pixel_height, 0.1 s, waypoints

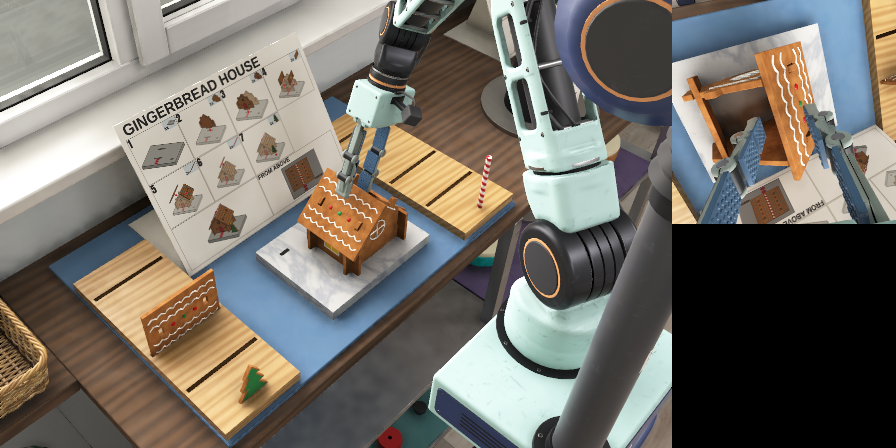R 37 876 972, -26 93 -26, -65 -37 -66, 45. Base. Camera 1052, 0 71 70, 100 0 0

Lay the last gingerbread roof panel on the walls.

R356175186508502490500 B500500500
